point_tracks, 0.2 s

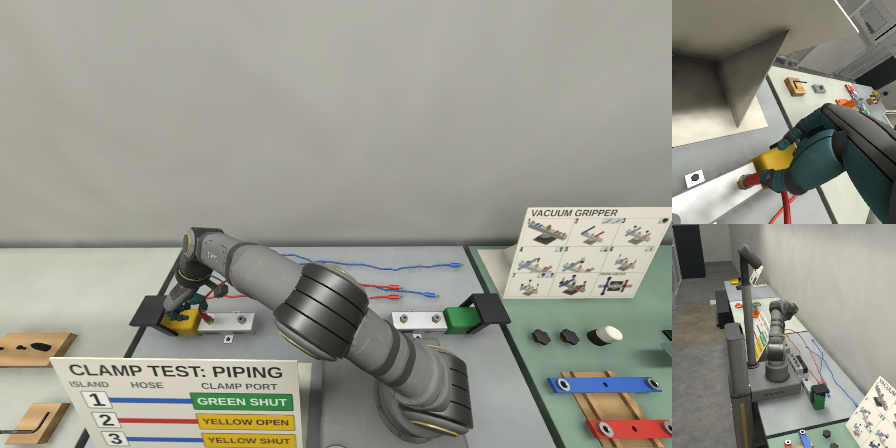R -343 215 541, 1 67 74, -86 38 -34, 16, tips 12 19 105, 13 59 105, 6 36 62. Base. Camera 700, 0 -66 -75
0: (165.0, 289.2, 0.453)
1: (201.2, 307.9, 0.548)
2: (185.0, 315.7, 0.535)
3: (0.012, 0.019, 0.105)
4: (0.013, 0.059, 0.105)
5: (0.006, 0.036, 0.062)
base: (0.000, 0.000, 0.000)

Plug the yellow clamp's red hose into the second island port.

0: (168.5, 276.9, 0.431)
1: (202.1, 297.9, 0.527)
2: (185.0, 305.8, 0.513)
3: (0.012, 0.019, 0.104)
4: (0.012, 0.059, 0.105)
5: (0.006, 0.037, 0.062)
